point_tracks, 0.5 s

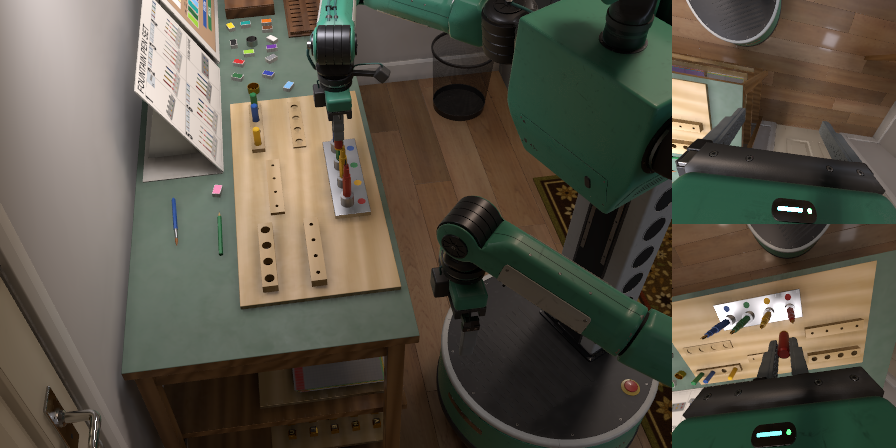R 4 -192 1549, 3 68 74, 13 73 -68, 16. L 192 147 1196, 4 68 73, 13 73 -68, 110. Base. Camera 1230, -4 -68 -73
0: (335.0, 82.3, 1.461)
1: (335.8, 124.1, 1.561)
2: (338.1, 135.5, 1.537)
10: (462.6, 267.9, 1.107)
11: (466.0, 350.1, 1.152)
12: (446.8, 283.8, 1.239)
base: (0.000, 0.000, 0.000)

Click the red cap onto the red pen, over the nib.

0: (342.8, 90.6, 1.455)
1: (343.6, 133.5, 1.552)
2: (345.4, 142.3, 1.533)
10: (462.9, 268.3, 1.108)
11: (466.2, 350.4, 1.152)
12: (447.0, 284.1, 1.240)
